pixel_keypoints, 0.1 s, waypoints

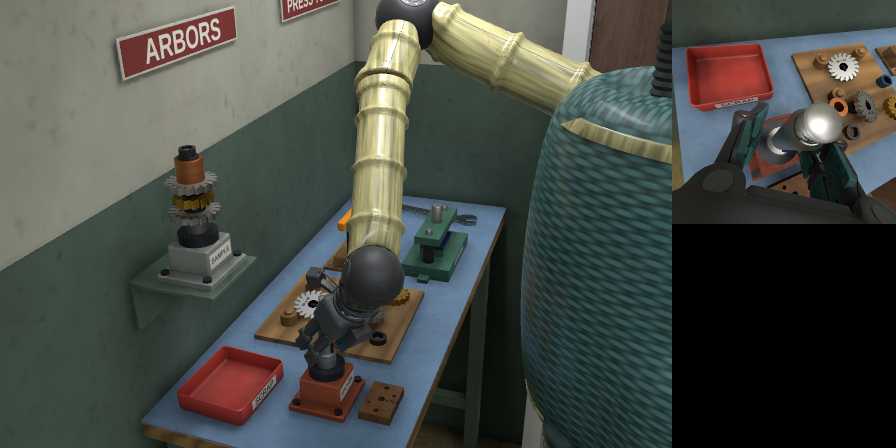R -21 196 1145, -31 53 79, 81 -28 51, 50. Camera 774, -3 -91 -42

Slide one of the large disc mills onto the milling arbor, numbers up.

R513627495472684496505663494
